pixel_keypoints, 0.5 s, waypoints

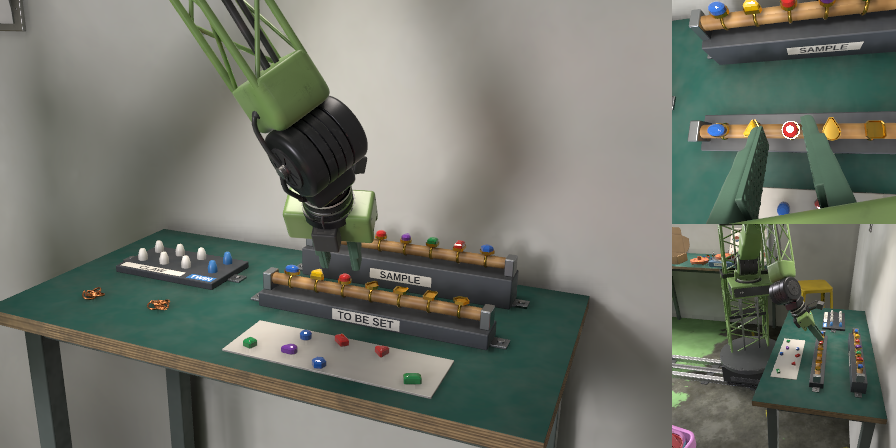R 8 55 1006, 13 59 79, 98 6 -20, 33. Camera 432, 0 -95 -30

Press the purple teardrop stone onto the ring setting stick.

R453555404438633409478632419
